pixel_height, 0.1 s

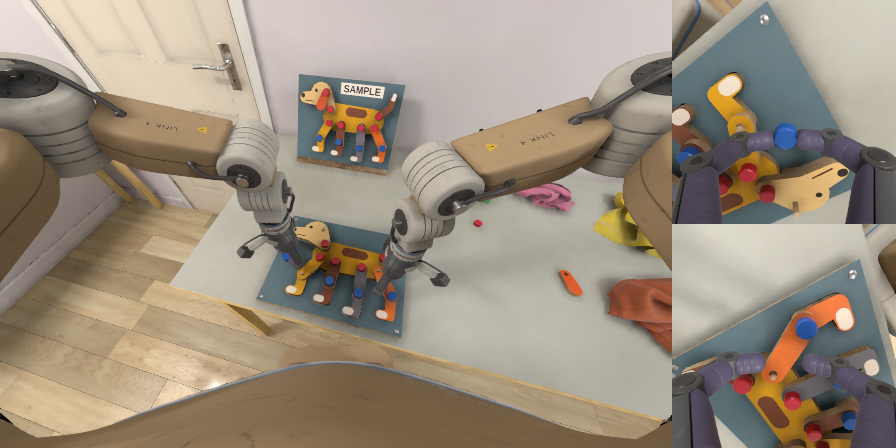R 126 495 203, 0 100 0, -69 0 -72, 31, tips 0 -24 130, 0 24 131. L -117 497 260, 0 100 1, -71 -1 70, 15, tips 0 17 129, 0 -14 130. Base. Head 0 53. Camera 550, 0 81 59, 100 0 0

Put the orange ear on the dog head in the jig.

R417278056500514500501t500500500i500500499 L299268053499500500485t500487493i500521487 B500500500 E501500
